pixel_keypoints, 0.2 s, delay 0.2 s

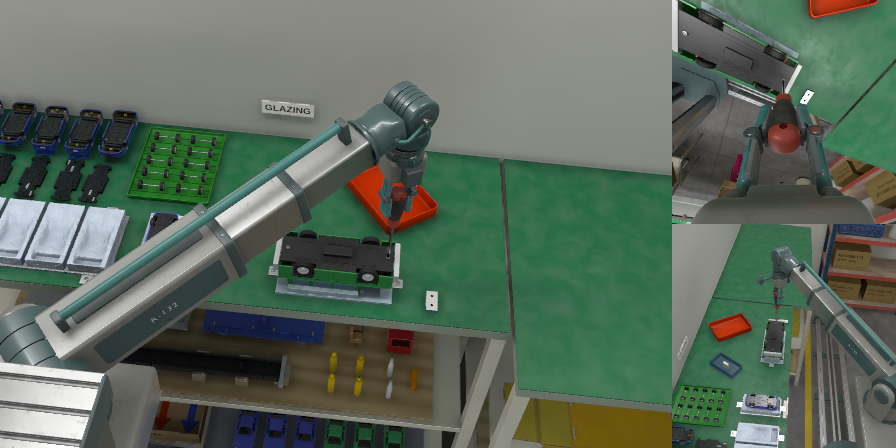R 109 -35 1529, -5 67 74, 92 -26 30, 28. Base. Camera 1337, 5 -67 -74

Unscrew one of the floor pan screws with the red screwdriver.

R565401500557485496558459505
